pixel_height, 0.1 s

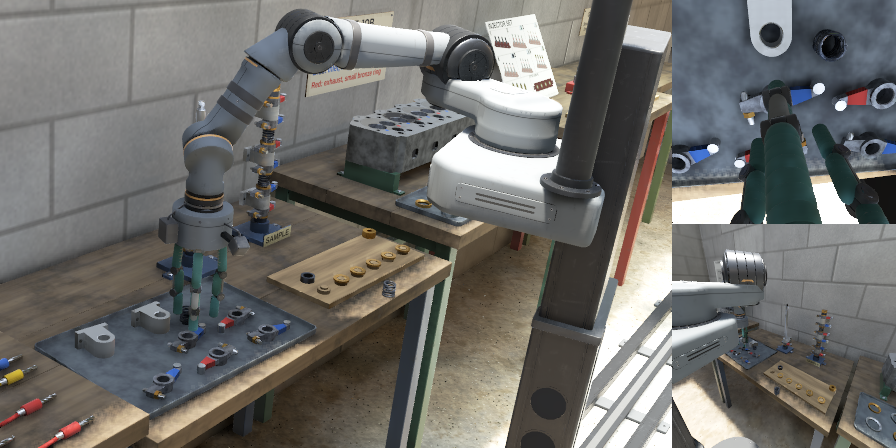R -154 745 1388, -1 100 0, -6 0 100, 56. Base. Camera 812, 4 37 93, 99 -12 0

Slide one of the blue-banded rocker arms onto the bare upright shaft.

R194314060500500500500
